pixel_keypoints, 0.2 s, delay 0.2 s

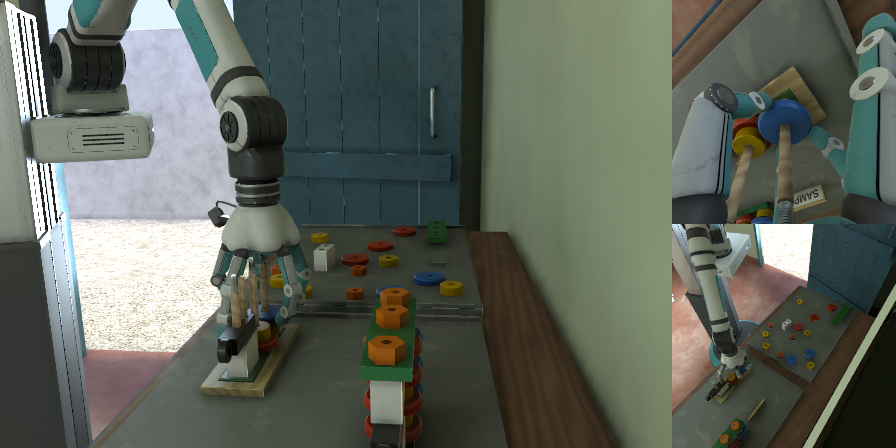R -99 117 866, 3 98 22, 99 0 -15, 53, tips 0 -34 146, 100 -32 140, 21 28 147, -20 28 147, -89 -29 145. Base. Camera 358, -3 -98 -22

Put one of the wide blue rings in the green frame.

R422464492400592493455593492t500496500i500500500m502503500r498503500l500500500 B500500500
